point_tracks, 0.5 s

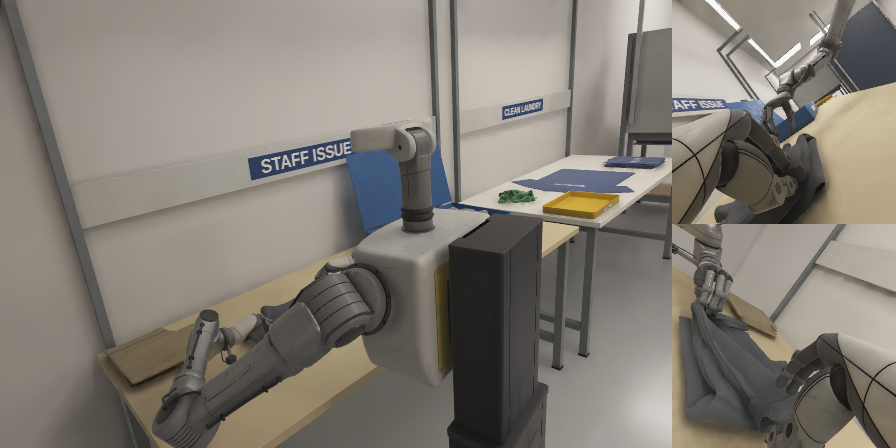R -25 241 1538, -31 91 26, -95 -29 -11, 44, tips 14 21 134, 25 81 135, 7 81 135, -11 81 131. L -200 357 1343, 52 55 65, -46 83 -33, 0, tips 18 -46 133, 23 -61 135, 6 -62 136, -11 -55 131. Base. Camera 1549, -11 -95 -29
0: (338.5, 260.6, 1.506)
1: (336.6, 293.0, 1.542)
2: (319.5, 288.2, 1.535)
3: (0.014, 0.021, 0.134)
4: (0.025, 0.081, 0.135)
5: (0.007, 0.081, 0.135)
6: (-0.011, 0.081, 0.131)
10: (245.4, 322.7, 1.264)
11: (269.1, 341.0, 1.340)
12: (272.4, 335.1, 1.346)
13: (0.018, -0.046, 0.133)
14: (0.023, -0.061, 0.135)
15: (0.006, -0.062, 0.136)
16: (-0.011, -0.055, 0.131)
base: (0.000, 0.000, 0.000)

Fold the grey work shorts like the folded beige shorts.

0: (329.5, 268.4, 1.509)
1: (332.1, 300.4, 1.545)
2: (314.8, 297.3, 1.544)
4: (0.024, 0.081, 0.135)
5: (0.006, 0.080, 0.135)
6: (-0.011, 0.080, 0.131)
10: (245.2, 322.8, 1.264)
11: (269.0, 341.0, 1.340)
12: (272.3, 335.1, 1.346)
13: (0.020, -0.068, 0.122)
14: (0.022, -0.045, 0.129)
15: (0.006, -0.053, 0.132)
